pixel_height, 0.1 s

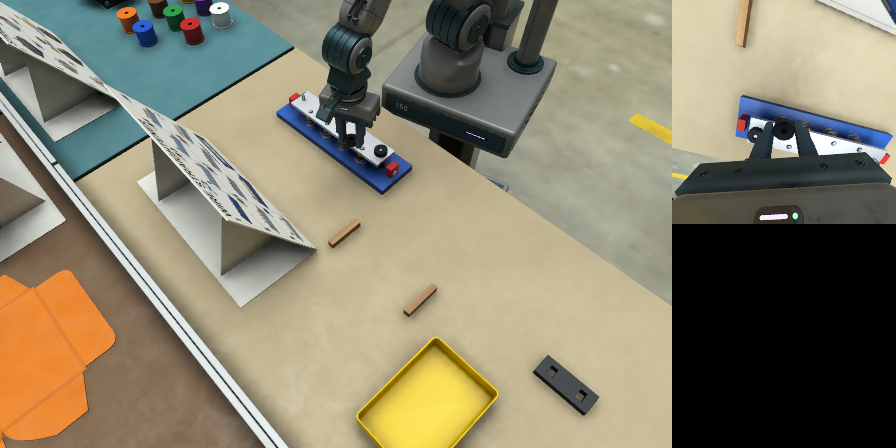R -2 773 722, 1 100 0, -90 1 43, 29. Base. Camera 883, -4 83 55, 100 4 0

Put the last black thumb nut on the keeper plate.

R335119111500488500471 B500500500
